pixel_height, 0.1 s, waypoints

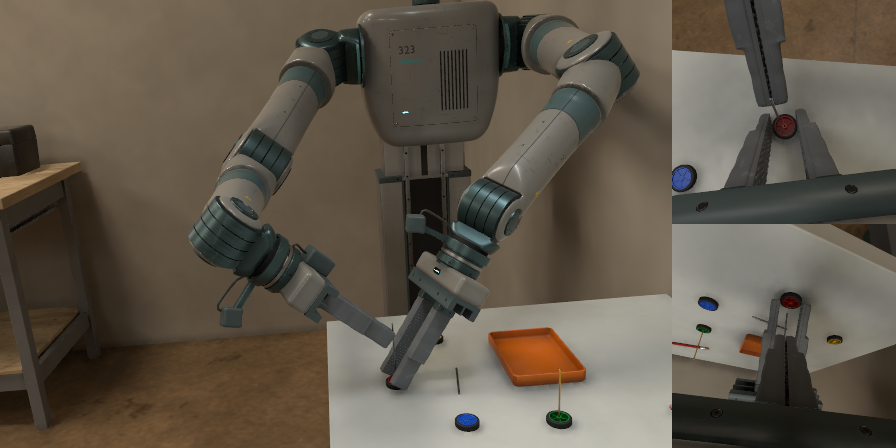R 33 376 787, 70 68 21, -29 1 96, 1. L 50 439 795, -55 82 -16, -28 0 96, 29. Camera 458, -2 27 96, 100 8 0

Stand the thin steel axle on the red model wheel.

R384337077500501500499 L395371019500500499490
